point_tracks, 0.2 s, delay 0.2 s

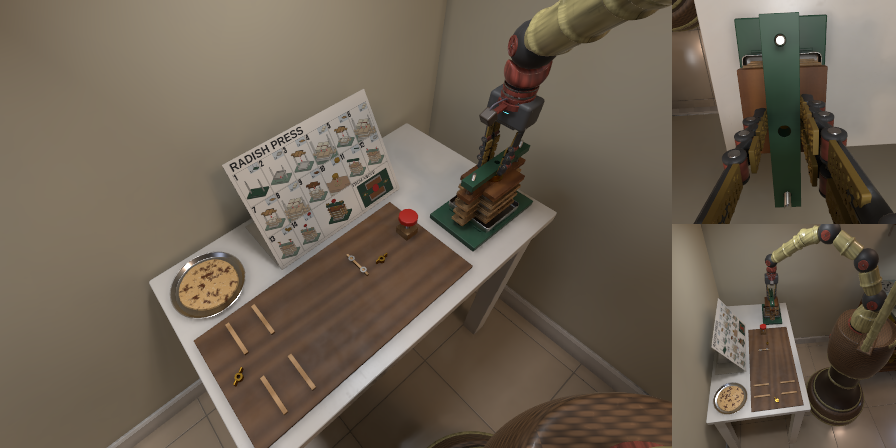R 370 -144 859, 8 61 79, -61 -59 53, 32. Camera 801, -8 -62 -78
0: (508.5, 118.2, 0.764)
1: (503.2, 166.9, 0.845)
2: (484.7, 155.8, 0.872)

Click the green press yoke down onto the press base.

0: (508.6, 117.1, 0.765)
1: (497.5, 162.6, 0.854)
2: (490.3, 158.3, 0.864)
